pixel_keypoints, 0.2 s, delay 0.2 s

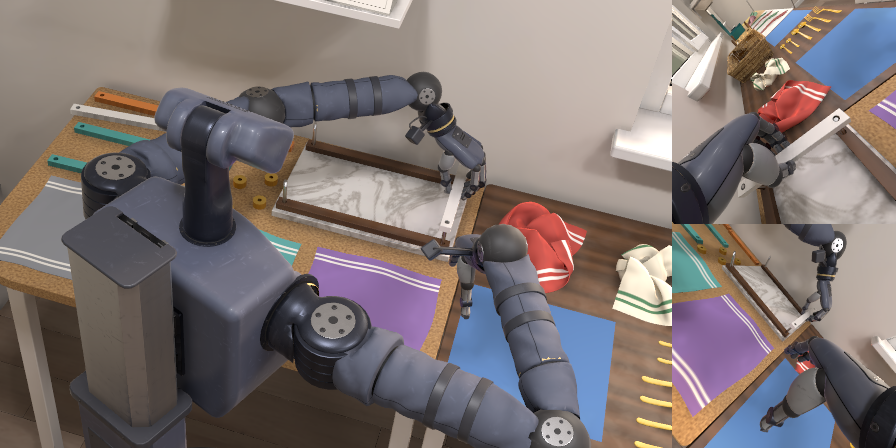R 212 104 1679, -8 72 69, -4 -69 72, 96, tips 15 -12 123, 21 106 124, 4 106 125, -13 107 122, -28 104 102. L 238 -67 1953, -8 73 68, -94 -29 20, 16, tips 15 -31 124, 20 -63 125, 4 -62 125, -13 -61 122, -28 -60 110. Base. Camera 2144, 8 -72 -69

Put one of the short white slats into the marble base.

R635515500 L629379501614447500624452502t500473489i500515494m500510496r500504499l500500500
